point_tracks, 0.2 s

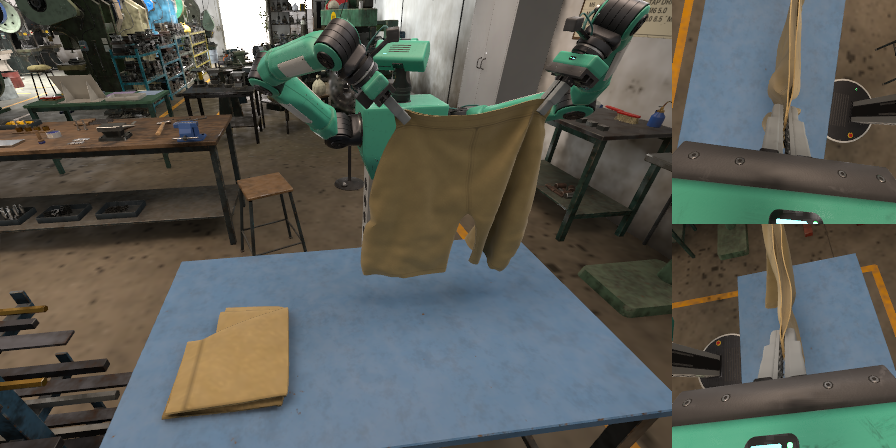R 151 -240 744, 72 54 44, 11 53 -84, 4. L 477 -268 768, -51 76 41, -11 -53 84, 4. Base. Camera 1564, -1 -84 -54
0: (365.9, 76.8, 0.692)
1: (400.7, 114.7, 0.754)
2: (403.7, 117.4, 0.734)
10: (583.2, 57.4, 0.719)
11: (537.6, 105.9, 0.778)
12: (544.1, 108.4, 0.758)
base: (0.000, 0.000, 0.000)

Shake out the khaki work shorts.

0: (365.8, 76.8, 0.692)
1: (400.5, 114.5, 0.755)
2: (403.7, 117.4, 0.734)
10: (583.4, 57.1, 0.719)
11: (537.6, 105.6, 0.778)
12: (544.5, 108.1, 0.757)
